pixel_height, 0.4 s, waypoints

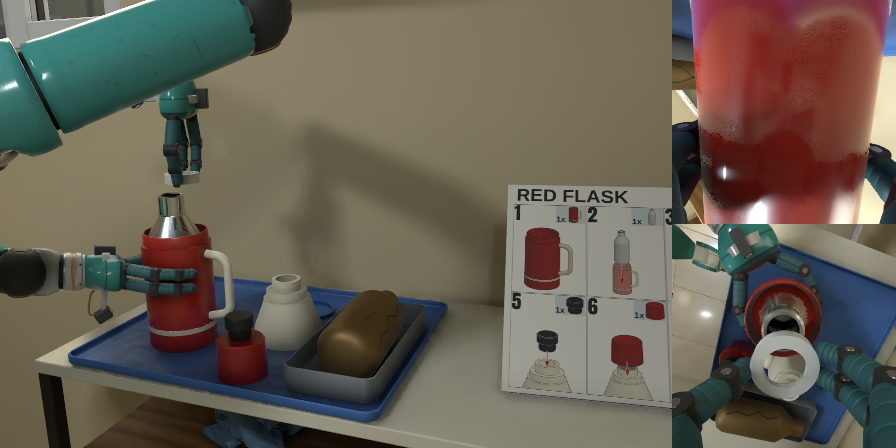R -247 145 982, -2 100 0, 2 0 100, 45, tips 0 -32 145, 12 31 147, -12 30 147. L -266 305 983, 90 14 41, -41 -1 91, 104, tips 0 61 146, 12 -61 147, -12 -60 147. Base. Camera 431, -1 23 97, 100 3 0

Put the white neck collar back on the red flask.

R171186265501500501485t500518496i500485497m500486497 L179270125500500500485t500457497i500535499m500536499 B500500500
